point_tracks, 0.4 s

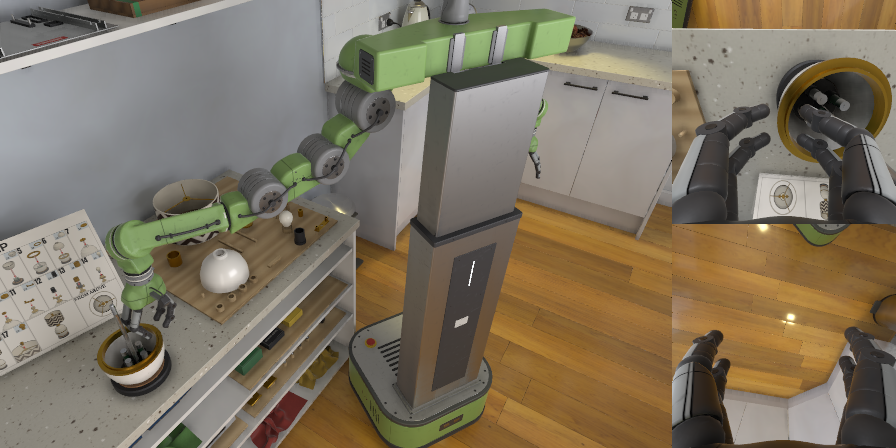R 690 -206 1759, 3 79 61, -94 -19 29, 126, tips 18 -74 147, 18 74 147, -18 74 147, -18 -74 147. L -443 244 1117, -3 83 56, -60 43 -67, 31, tips 19 24 146, 18 -23 146, -18 -23 147, -18 23 147. Base. Camera 1734, -3 -79 -61
0: (523.7, 140.4, 1.686)
1: (537.1, 171.9, 1.738)
2: (496.7, 165.9, 1.780)
3: (0.018, -0.074, 0.147)
4: (0.018, 0.074, 0.147)
5: (-0.018, 0.074, 0.147)
6: (-0.018, -0.074, 0.147)
10: (141.6, 286.7, 1.050)
11: (142.1, 330.4, 1.100)
12: (160.5, 318.2, 1.134)
13: (0.019, 0.024, 0.146)
14: (0.018, -0.023, 0.146)
15: (-0.018, -0.023, 0.147)
16: (-0.018, 0.023, 0.147)
base: (0.000, 0.000, 0.000)

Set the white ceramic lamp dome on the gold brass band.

0: (523.8, 140.5, 1.687)
1: (537.2, 172.0, 1.739)
2: (496.8, 166.0, 1.781)
10: (170.4, 272.6, 1.073)
11: (156.9, 318.8, 1.102)
12: (179.8, 307.6, 1.152)
13: (0.019, 0.031, 0.146)
14: (0.018, -0.031, 0.146)
15: (-0.018, -0.031, 0.147)
16: (-0.018, 0.031, 0.147)
